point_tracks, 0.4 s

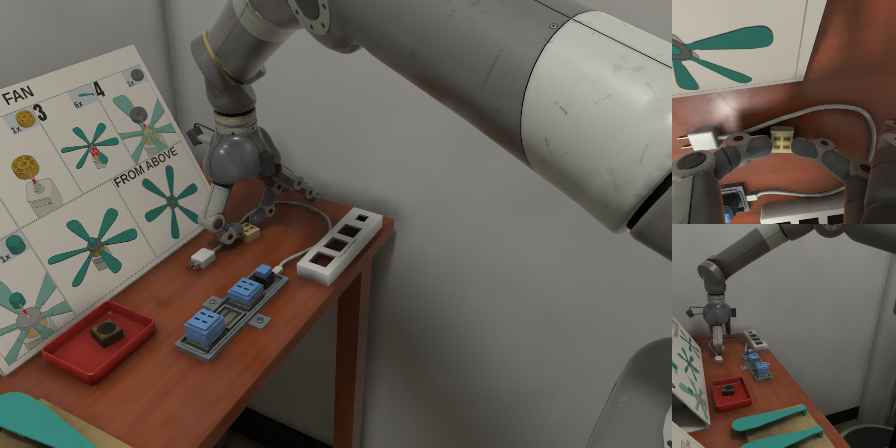R -140 6 976, 1 82 57, 62 -45 64, 20, tips 0 -25 158, 30 121 161, 0 18 160, -30 123 159. Camera 547, 2 -84 -54
0: (239.5, 160.5, 0.908)
1: (237.8, 232.8, 0.963)
2: (255.8, 221.4, 0.989)
3: (0.000, -0.025, 0.158)
4: (0.030, 0.121, 0.161)
5: (0.000, 0.018, 0.160)
6: (-0.030, 0.123, 0.159)

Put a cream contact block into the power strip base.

0: (238.6, 151.6, 0.899)
1: (240.4, 222.9, 0.959)
2: (251.8, 215.9, 0.975)
3: (0.000, -0.019, 0.156)
4: (0.030, 0.110, 0.169)
5: (0.000, 0.009, 0.157)
6: (-0.030, 0.110, 0.169)
